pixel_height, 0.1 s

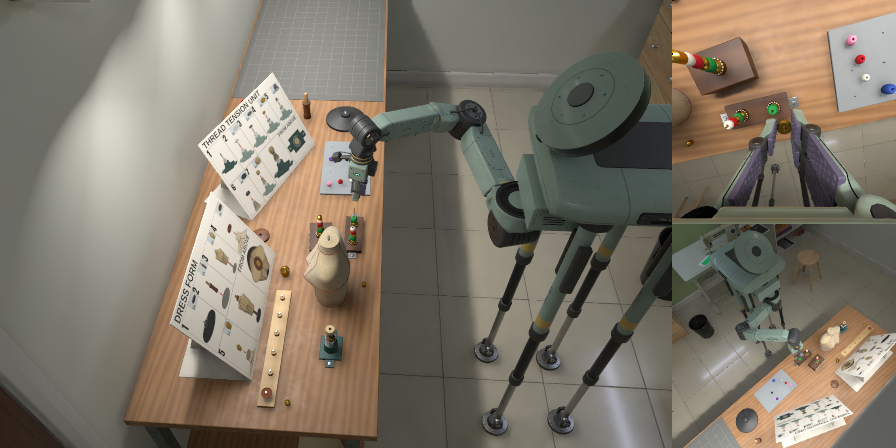R 38 1223 1207, -8 100 3, 30 -1 95, 17. Base. Camera 1360, -2 75 66, 100 2 0

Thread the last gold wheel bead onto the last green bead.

R356198129498496495495 B500500500
